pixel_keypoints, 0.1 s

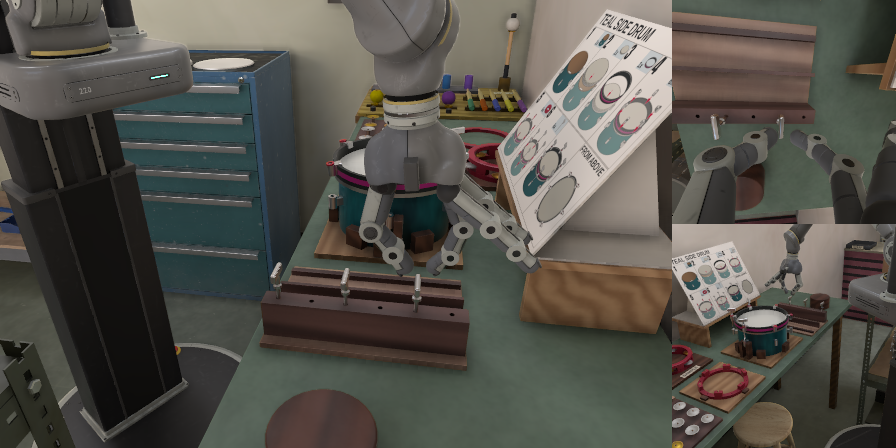R 104 43 615, 12 88 45, 98 -3 -22, 15, tips 0 -20 176, 30 125 157, 0 18 178, -30 124 157. Base. Camera 468, -2 -88 -47

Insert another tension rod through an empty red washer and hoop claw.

R577424506566557506597557505t500500500i500500500m500500500r500499500 B500500500
